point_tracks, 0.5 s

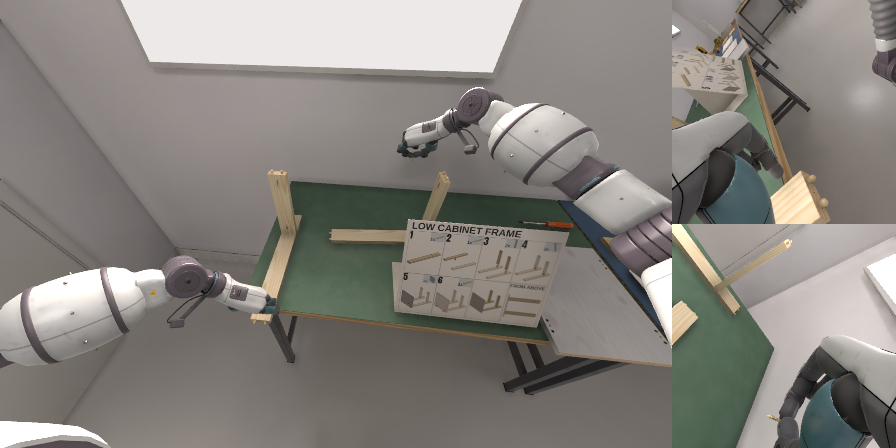R 264 -237 830, 8 25 97, -98 -16 12, 0, tips 24 49 133, 28 66 136, 9 55 84. L -228 255 724, 3 49 87, -99 -8 8, 48, tips 22 -11 153, 22 -105 155, 8 -54 93. Base. Head 2 46. Camera 1539, 0 -70 -72
0: (420.7, 133.2, 0.714)
1: (414.4, 154.7, 0.829)
2: (408.5, 153.9, 0.831)
3: (0.024, 0.049, 0.133)
4: (0.028, 0.066, 0.136)
5: (0.009, 0.055, 0.084)
10: (245.3, 299.1, 0.620)
11: (248.5, 306.3, 0.727)
12: (270.5, 308.8, 0.722)
13: (0.022, -0.011, 0.153)
14: (0.022, -0.105, 0.155)
15: (0.008, -0.054, 0.093)
base: (0.000, 0.000, 0.000)
head: (0.036, 0.802)

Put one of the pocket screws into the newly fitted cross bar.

0: (378.6, 132.9, 0.712)
1: (377.7, 154.9, 0.827)
2: (371.9, 154.2, 0.829)
3: (0.024, 0.051, 0.133)
4: (0.028, 0.064, 0.134)
10: (246.7, 302.1, 0.630)
11: (250.5, 309.0, 0.737)
12: (270.5, 311.2, 0.732)
13: (0.022, -0.017, 0.153)
14: (0.022, -0.101, 0.155)
